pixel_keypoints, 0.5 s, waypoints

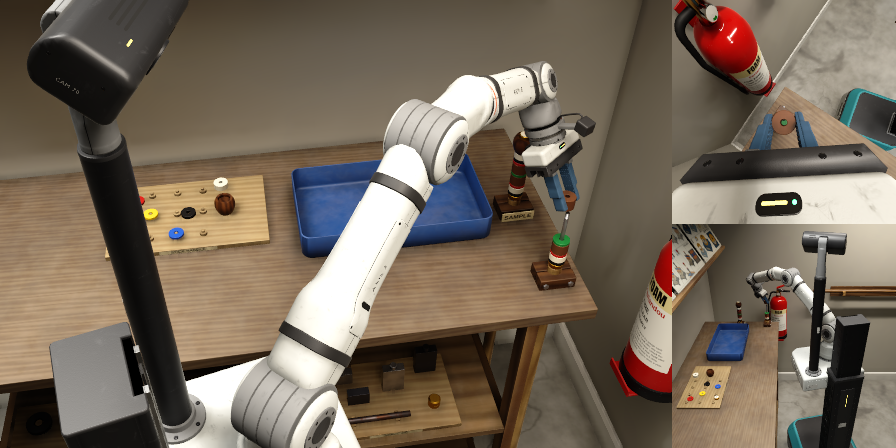R 417 -45 1414, 37 87 34, -69 50 -52, 30. Base. Camera 1138, -2 -74 -68

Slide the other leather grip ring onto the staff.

R713378502734462497728470508 B500500500
